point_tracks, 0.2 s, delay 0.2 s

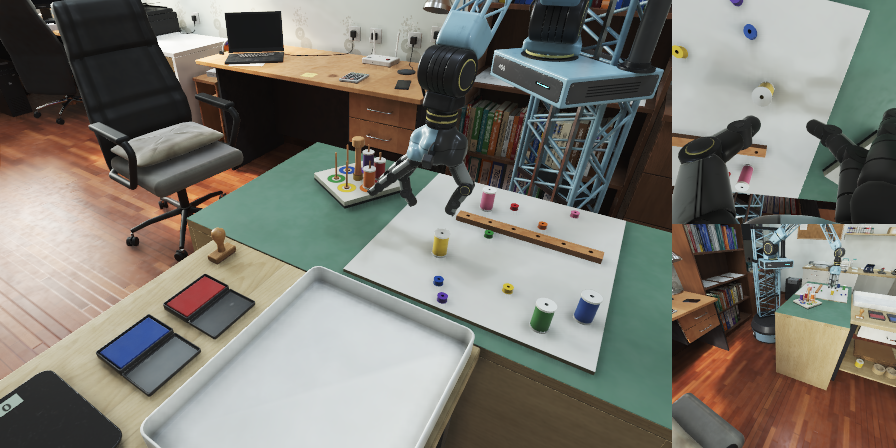R 207 -49 944, 2 83 56, -89 -24 38, 62, tips 0 -44 176, 30 125 157, 0 41 178, -30 124 157. Base. Camera 1390, -2 -83 -56
0: (436.5, 149.5, 0.877)
1: (448.9, 204.5, 0.928)
2: (412.0, 196.2, 0.960)
3: (0.000, -0.044, 0.176)
4: (0.030, 0.125, 0.157)
5: (0.000, 0.041, 0.178)
6: (-0.030, 0.124, 0.157)
base: (0.000, 0.000, 0.000)

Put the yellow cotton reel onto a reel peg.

0: (448.9, 167.6, 0.855)
1: (460.9, 224.0, 0.903)
2: (423.4, 213.1, 0.941)
4: (0.030, 0.124, 0.157)
6: (-0.030, 0.124, 0.158)
